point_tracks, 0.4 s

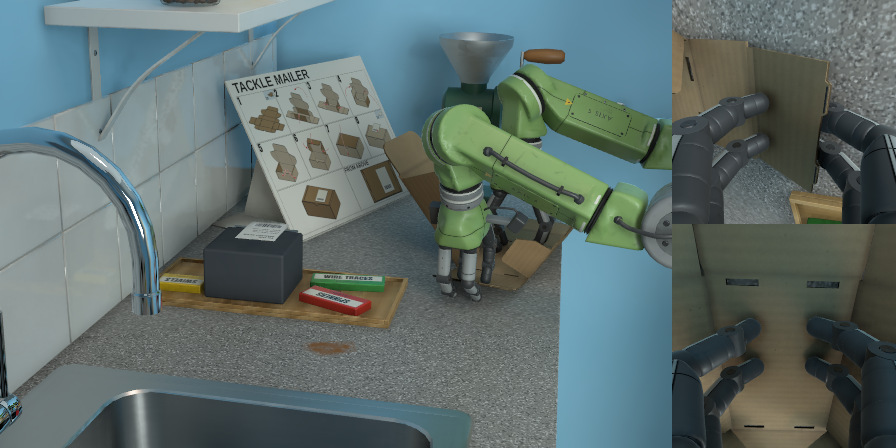R 301 32 1620, -2 95 30, 92 13 -37, 35, tips 18 -25 147, 18 26 146, -18 26 146, -18 -26 146. L 197 86 1432, 14 81 57, -43 57 -70, 24, tips 18 20 147, 18 -20 147, -18 -20 146, -18 21 147. Base. Camera 532, 1 -95 -30
0: (520.0, 172.8, 1.584)
1: (498.8, 240.1, 1.631)
2: (531.1, 244.7, 1.610)
3: (0.018, -0.025, 0.147)
4: (0.018, 0.026, 0.146)
5: (-0.018, 0.026, 0.146)
6: (-0.018, -0.026, 0.146)
10: (462.7, 215.4, 1.363)
11: (463.1, 290.5, 1.417)
12: (473.1, 272.2, 1.448)
13: (0.018, 0.020, 0.147)
14: (0.018, -0.020, 0.147)
15: (-0.018, -0.020, 0.146)
16: (-0.018, 0.021, 0.147)
base: (0.000, 0.000, 0.000)

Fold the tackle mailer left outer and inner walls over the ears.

0: (519.8, 180.5, 1.588)
1: (503.2, 248.1, 1.632)
2: (526.7, 251.4, 1.617)
4: (0.018, 0.016, 0.146)
5: (-0.018, 0.030, 0.148)
6: (-0.018, -0.027, 0.148)
10: (472.6, 182.4, 1.375)
11: (471.4, 257.6, 1.430)
12: (481.3, 240.0, 1.460)
13: (0.018, 0.020, 0.146)
14: (0.018, -0.020, 0.146)
16: (-0.018, 0.020, 0.147)
